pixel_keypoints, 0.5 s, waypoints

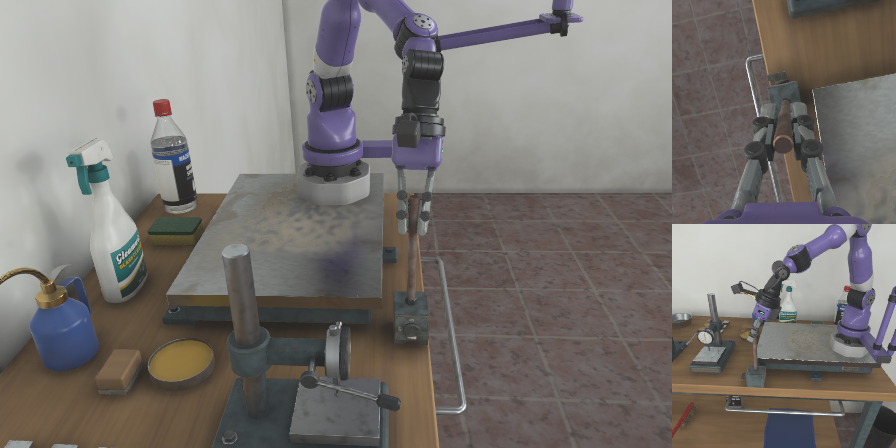R 104 0 736, -5 99 10, -97 -7 21, 11. Camera 537, -4 -88 -47

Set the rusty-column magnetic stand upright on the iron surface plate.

R583279450584421453569420450
